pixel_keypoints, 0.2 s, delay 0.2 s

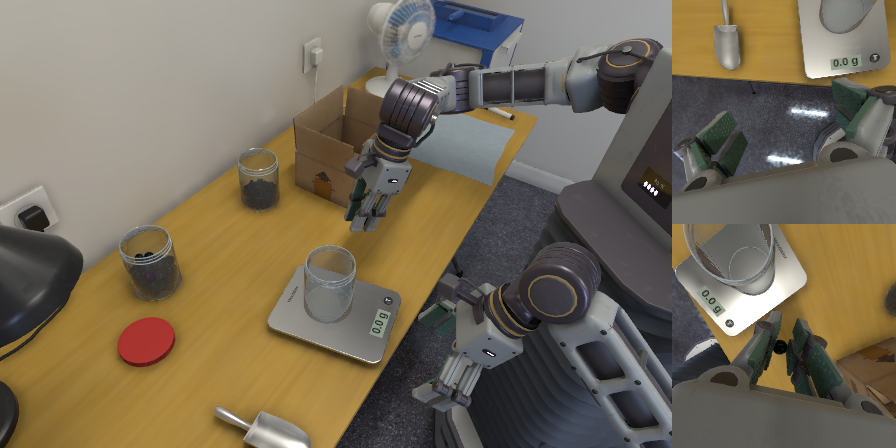R 49 -11 873, -28 75 60, -32 -67 68, 18. L 134 197 668, -50 57 65, 19 -66 73, 112. Camera 731, 5 -73 -68

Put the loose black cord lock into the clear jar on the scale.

R520416395512511414505492412 L651648500594646500589766500
